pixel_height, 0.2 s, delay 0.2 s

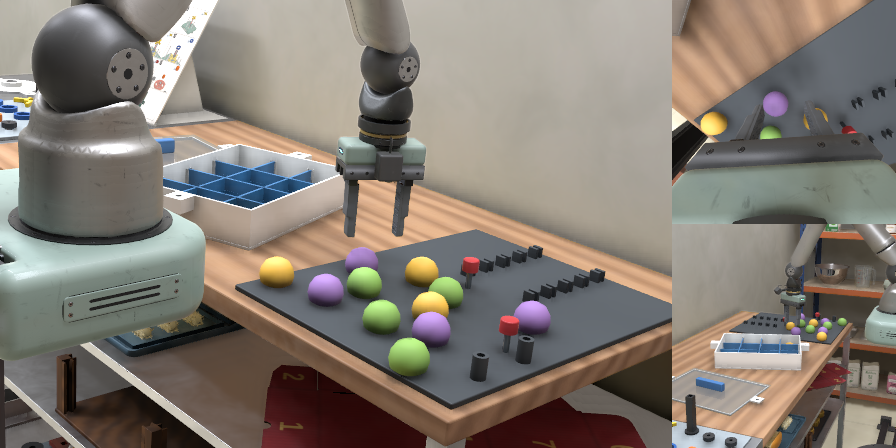R 89 427 1309, 0 100 1, 96 0 27, 58. Base. Camera 499, 3 31 95, 100 -8 0

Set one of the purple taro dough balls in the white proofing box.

R363249043500500500500 B500500500
